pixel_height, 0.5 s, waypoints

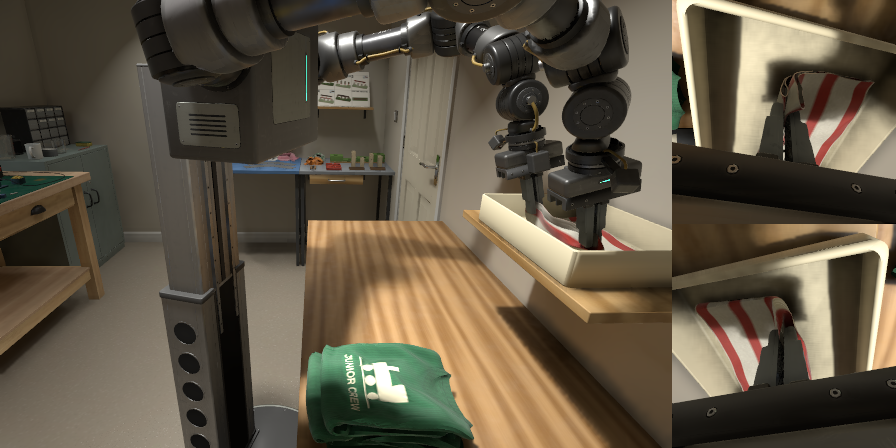R 412 212 548, 28 96 11, -96 28 -6, 3. L 404 211 708, 28 96 -8, 96 -28 6, 4. Base. Camera 566, 1 34 94, 100 -2 0

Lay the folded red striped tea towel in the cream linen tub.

R585244339499500501497 L530212341500500501502 B500500500
